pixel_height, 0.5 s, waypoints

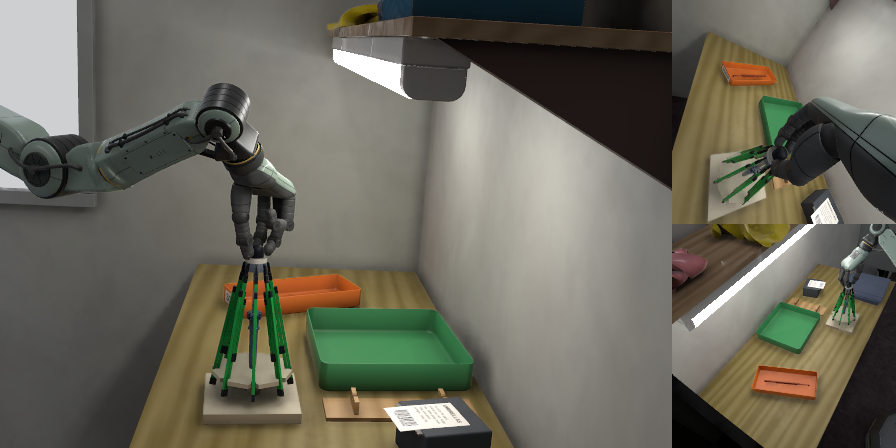R -113 345 1278, 0 100 0, 51 0 86, 22, tips 19 33 148, 31 73 150, 8 75 149, -13 48 79. Base. Camera 634, 1 23 97, 100 -6 0

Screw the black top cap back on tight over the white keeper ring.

R255245289500568500479t502519495i498490496m499490496r500500493 B500500500
